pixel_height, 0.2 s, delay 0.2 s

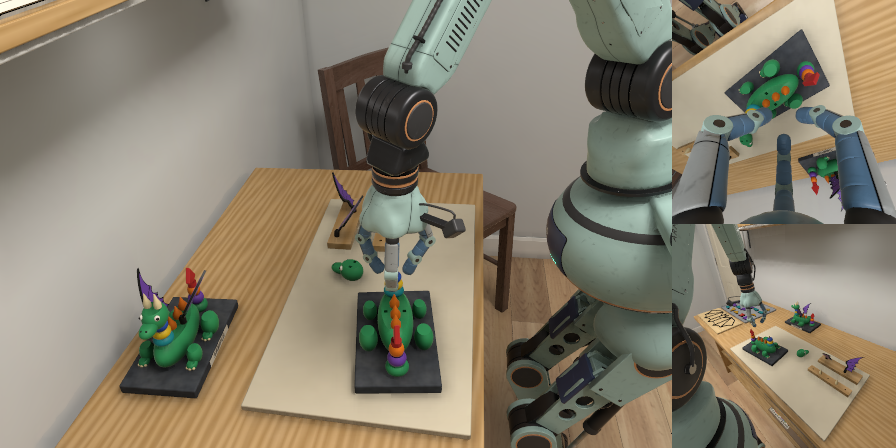R 43 502 647, -4 100 6, -93 -1 -37, 32, tips 0 -24 146, 21 12 146, -21 12 147. Base. Camera 684, -4 54 84, 100 8 0

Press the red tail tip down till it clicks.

R393309153501543504499t500501500i500500500m501499500 B500500500
